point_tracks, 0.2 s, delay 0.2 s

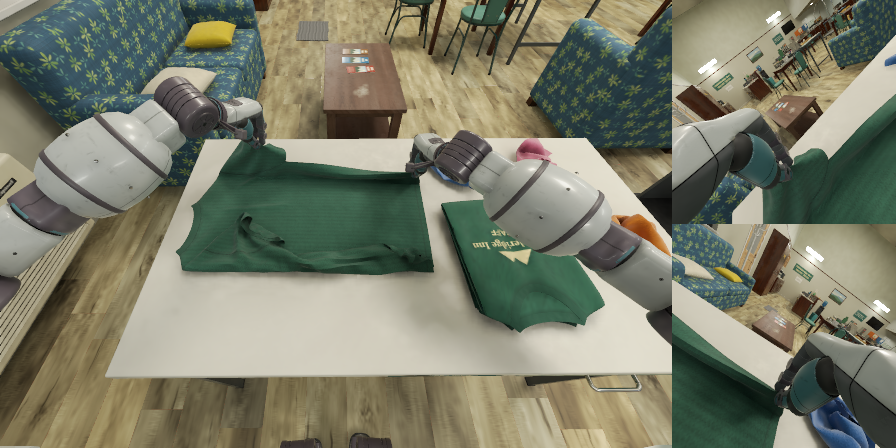R 236 -162 792, 0 36 93, 0 -93 36, 0, tips 21 46 154, 30 65 156, 5 63 154. L -222 -234 750, 1 37 93, -33 88 -34, 0, tips 21 -49 154, 30 -67 155, 6 -62 155. Base. Head 0 55. Camera 1422, 0 -57 -82
0: (427.6, 142.2, 0.680)
1: (414.9, 171.3, 0.788)
2: (414.2, 165.5, 0.796)
3: (0.021, 0.046, 0.154)
4: (0.030, 0.065, 0.156)
5: (0.005, 0.063, 0.154)
10: (241.9, 107.0, 0.638)
11: (254.7, 142.7, 0.747)
12: (257.7, 137.2, 0.753)
13: (0.021, -0.049, 0.154)
14: (0.030, -0.067, 0.155)
15: (0.006, -0.062, 0.155)
base: (0.000, 0.000, 0.000)
head: (-0.001, 0.961)

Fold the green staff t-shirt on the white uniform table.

0: (430.0, 149.5, 0.662)
1: (416.3, 175.1, 0.774)
2: (415.7, 168.8, 0.780)
3: (0.023, 0.064, 0.148)
4: (0.029, 0.052, 0.151)
5: (0.006, 0.059, 0.152)
10: (235.6, 117.0, 0.596)
11: (250.6, 150.3, 0.708)
12: (253.0, 143.9, 0.714)
13: (0.023, -0.066, 0.148)
14: (0.029, -0.055, 0.151)
15: (0.007, -0.056, 0.152)
head: (-0.001, 0.959)
